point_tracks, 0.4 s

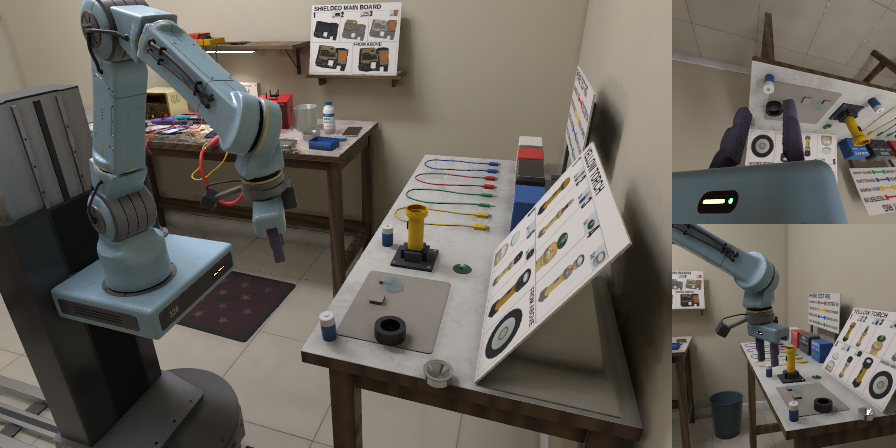R -94 26 764, 15 85 50, -14 -48 86, 38. Base. Camera 533, -4 -90 -44
0: (260.3, 171.8, 0.704)
1: (277.5, 248.5, 0.739)
2: (276.3, 230.2, 0.789)
base: (0.000, 0.000, 0.000)

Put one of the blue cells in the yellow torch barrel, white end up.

0: (265.5, 193.1, 0.721)
1: (292.2, 266.4, 0.746)
2: (301.4, 246.5, 0.795)
